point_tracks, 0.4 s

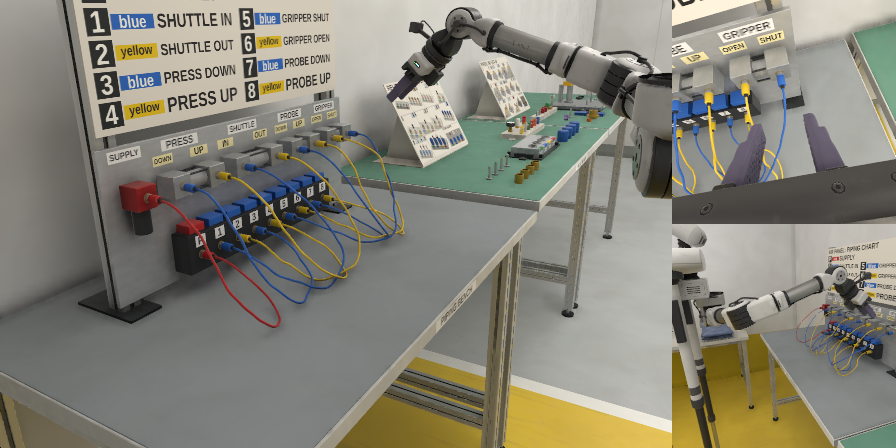R 146 -308 1376, -58 55 60, 54 -29 79, 40. Base. Camera 488, -3 -94 -33
0: (430.7, 57.3, 1.304)
1: (390.6, 95.3, 1.352)
2: (402.2, 92.3, 1.400)
base: (0.000, 0.000, 0.000)

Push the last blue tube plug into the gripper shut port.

0: (435.6, 53.6, 1.296)
1: (395.2, 92.1, 1.344)
2: (406.6, 89.3, 1.392)
